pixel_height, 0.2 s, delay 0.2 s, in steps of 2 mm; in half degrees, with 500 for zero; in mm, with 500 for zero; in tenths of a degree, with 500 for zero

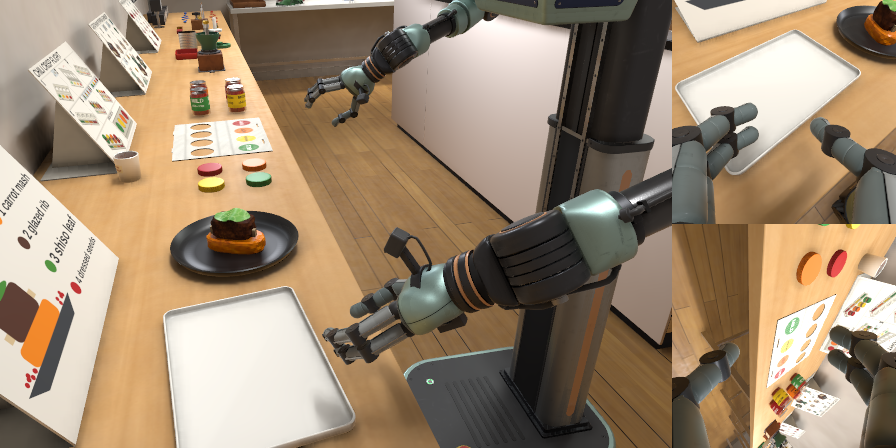R -39 370 1328, -75 64 16, -65 -66 -37, 80, tips 0 -49 145, 12 48 147, -12 48 147. L 8 399 510, -75 58 33, 40 0 92, 46, tips 0 32 146, 12 -31 146, -12 -30 146. Base. Camera 1298, -1 46 89, 100 2 0

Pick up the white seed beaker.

R323110464500500500501t500501501i500500500m500500500 L350325449500500500501t500500500i500500500m500500500 B544489623
